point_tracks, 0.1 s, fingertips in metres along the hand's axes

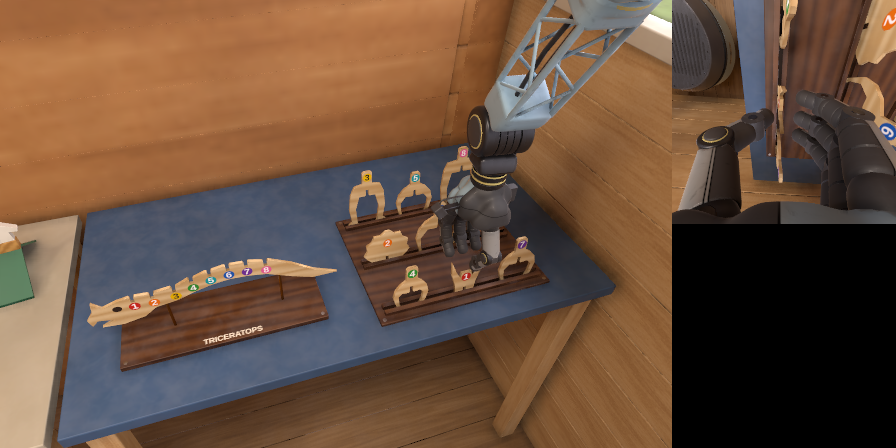R 266 57 926, 2 75 66, -30 -63 72, 26, tips 0 -26 175, 30 24 178, 0 24 178, -30 24 178. Camera 778, -1 -73 -68
0: (480.1, 204.9, 0.847)
1: (474.8, 259.6, 0.910)
2: (463.0, 244.0, 0.943)
3 thumb: (0.000, -0.026, 0.175)
4 index: (0.030, 0.024, 0.178)
5 middle: (0.000, 0.024, 0.178)
6 ring: (-0.030, 0.024, 0.178)

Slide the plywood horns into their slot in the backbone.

0: (479.9, 206.7, 0.849)
1: (474.3, 261.0, 0.912)
2: (463.0, 245.9, 0.944)
3 thumb: (0.000, -0.024, 0.176)
4 index: (0.030, 0.021, 0.178)
5 middle: (0.000, 0.021, 0.178)
6 ring: (-0.030, 0.021, 0.178)
